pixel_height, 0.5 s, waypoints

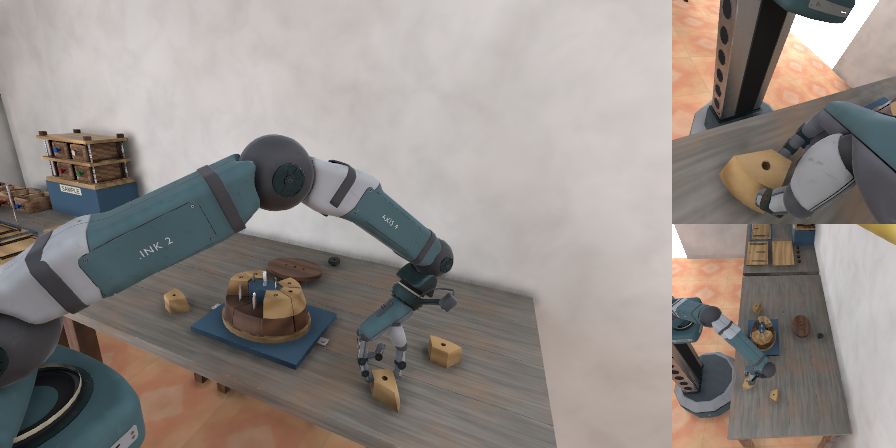R 100 475 515, 9 96 -28, -99 6 -12, 23, tips 15 18 125, 16 70 126, 6 43 73. Base. Camera 514, 1 34 94, 100 -3 0

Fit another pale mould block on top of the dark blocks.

R379368044498503497485t501517496i502483495m500500494 B500500500
